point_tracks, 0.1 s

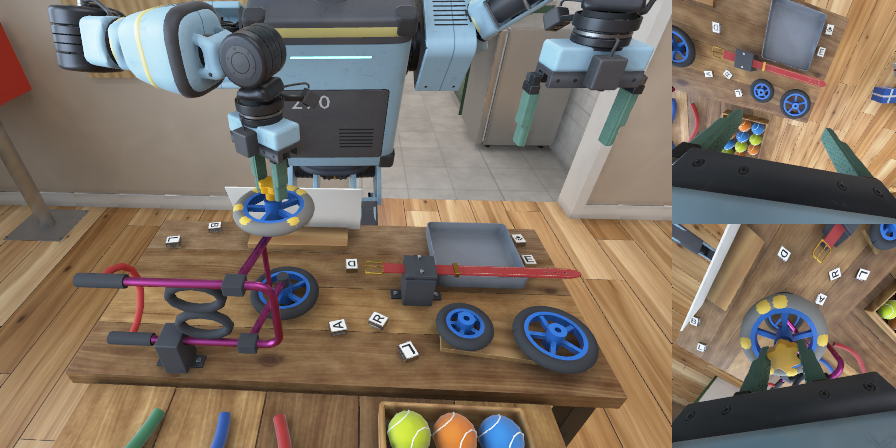R -107 -60 656, 1 79 61, 75 40 -53, 36. L 318 -123 552, 1 80 60, 100 0 -1, 110. Base. Camera 1407, -1 -80 -61
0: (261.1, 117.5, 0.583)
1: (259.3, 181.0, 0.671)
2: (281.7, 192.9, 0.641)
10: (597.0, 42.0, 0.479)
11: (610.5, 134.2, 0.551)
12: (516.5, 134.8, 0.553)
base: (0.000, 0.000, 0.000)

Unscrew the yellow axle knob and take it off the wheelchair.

0: (260.8, 117.3, 0.584)
1: (264.5, 186.0, 0.658)
2: (276.0, 187.5, 0.654)
10: (596.7, 41.8, 0.480)
11: (610.3, 133.9, 0.551)
12: (516.4, 134.5, 0.553)
